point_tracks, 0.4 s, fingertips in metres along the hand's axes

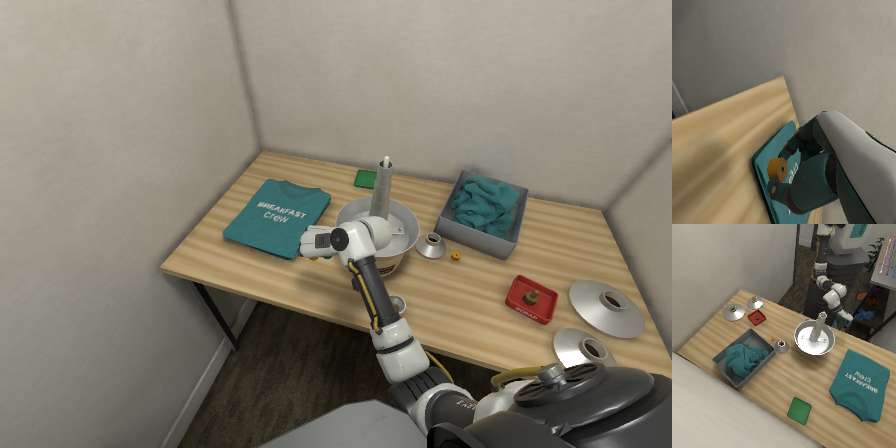R -60 81 773, -14 25 96, -99 -4 -13, 12, tips 15 28 124, 15 65 125, 6 45 63, -10 43 56, -22 41 51. Base. Head -23 46. Camera 751, 0 -70 -72
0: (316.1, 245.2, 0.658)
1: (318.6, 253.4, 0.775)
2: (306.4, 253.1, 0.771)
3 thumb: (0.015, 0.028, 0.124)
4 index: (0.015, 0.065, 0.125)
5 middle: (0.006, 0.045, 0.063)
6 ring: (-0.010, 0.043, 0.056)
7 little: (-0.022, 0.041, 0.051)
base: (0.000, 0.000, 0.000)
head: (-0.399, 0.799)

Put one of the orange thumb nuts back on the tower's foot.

0: (323.8, 210.9, 0.629)
1: (329.5, 225.0, 0.745)
2: (321.9, 223.3, 0.746)
3 thumb: (0.015, 0.036, 0.122)
4 index: (0.016, 0.058, 0.123)
5 middle: (0.006, 0.044, 0.064)
7 little: (-0.021, 0.041, 0.051)
head: (-0.397, 0.799)
